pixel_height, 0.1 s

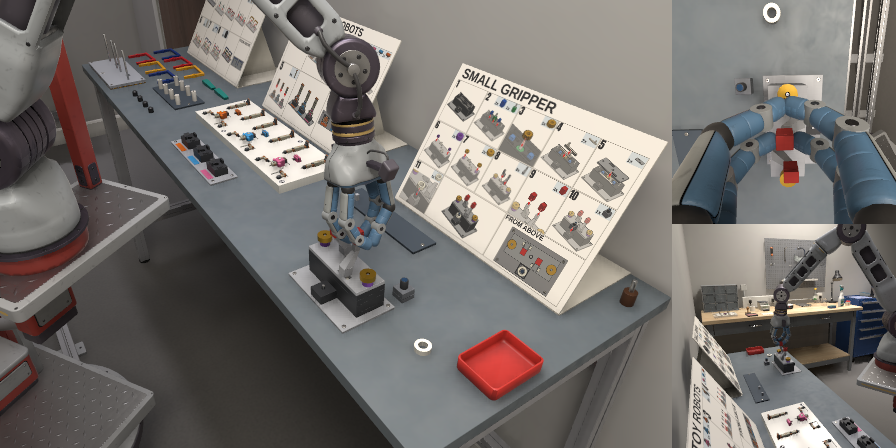R 40 485 679, 10 98 -17, -83 -1 -55, 0, tips 18 -4 146, 18 7 146, -18 14 146, -18 -13 146. Camera 619, 0 56 83, 100 0 0

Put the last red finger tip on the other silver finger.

R360237129501500498500t500510495i500485493m500484493r500516493
